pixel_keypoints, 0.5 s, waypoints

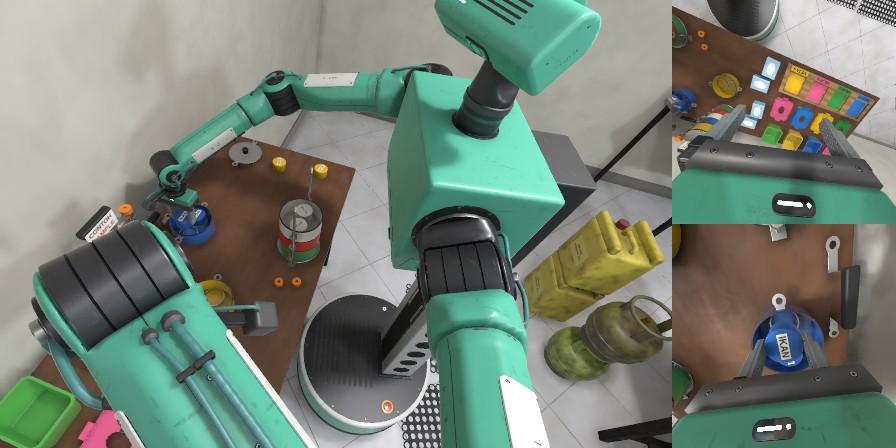R -478 -22 1072, -14 62 77, -95 -30 7, 53. L -175 171 393, -14 62 77, -6 77 -63, 110. Base. Camera 1747, 13 -61 -78

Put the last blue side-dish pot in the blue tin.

R341460524358501522340492522 L321662500327819500365641500 B500500500
